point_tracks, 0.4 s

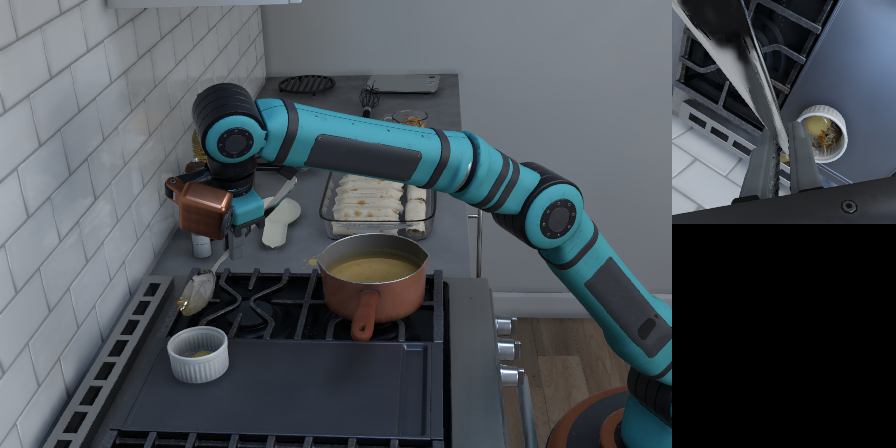R -152 34 1289, -5 74 67, 55 58 -60, 9. Camera 811, -5 -90 -44
0: (229.6, 183.5, 1.209)
1: (227.5, 240.3, 1.298)
2: (237.0, 252.1, 1.280)

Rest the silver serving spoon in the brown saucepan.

0: (227.0, 161.6, 1.248)
1: (231.5, 233.6, 1.309)
2: (235.0, 239.3, 1.292)
